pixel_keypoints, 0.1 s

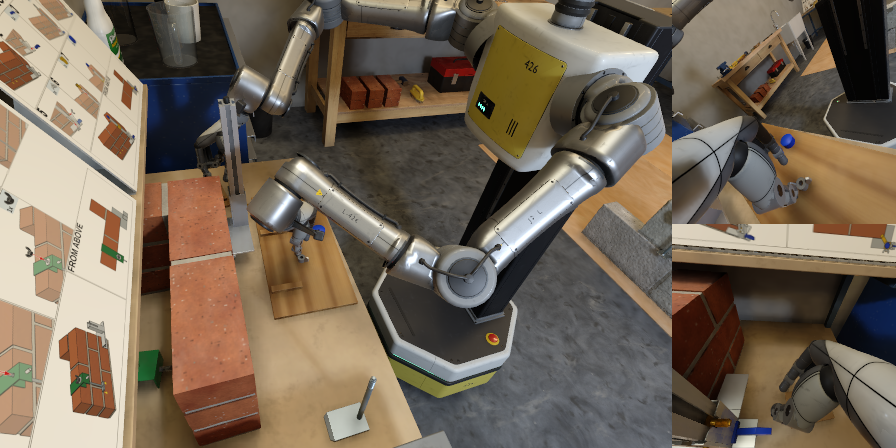R -293 -117 953, 10 95 31, -99 8 8, 9, tips 16 33 134, 16 69 135, 7 47 80, -11 44 71. L -78 44 890, -9 69 72, -31 67 -68, 18, tips 15 -27 134, 16 -74 136, 7 -47 80, -11 -43 71. Base. Camera 732, 9 -71 -70

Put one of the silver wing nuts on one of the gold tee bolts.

R373356500388428500377430500t500500500i500500499m500500500r500500500 L467472503463535505468522500t500500500i500500500m499500500r500499499 B500500500
